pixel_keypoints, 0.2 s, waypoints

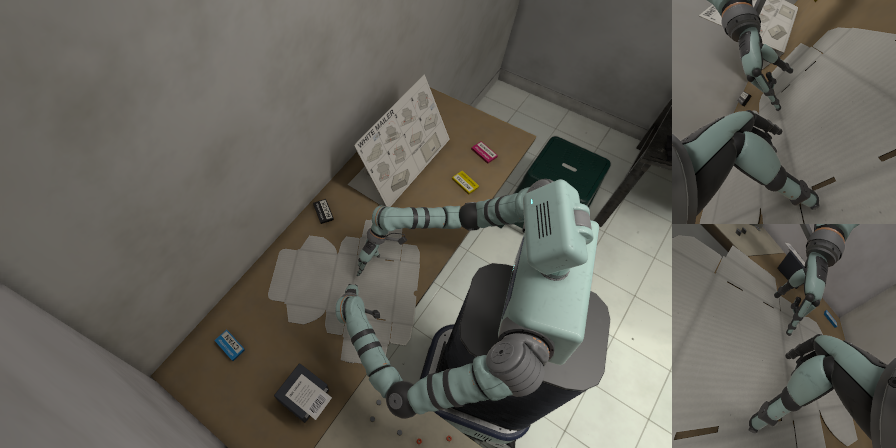R 110 140 1673, 6 52 85, -71 62 -33, 60, tips 13 -11 103, 13 87 104, 5 37 62. L 59 255 1608, 6 52 85, 5 85 -52, 61, tips 13 11 103, 13 -88 104, 5 -37 62. Base. Camera 1542, -6 -51 -86

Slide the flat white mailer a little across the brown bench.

R531532502538547501524566504t501501500i500500500m500500500 L518595497520631500518601496t500499501i500500499m500500500 B500500500
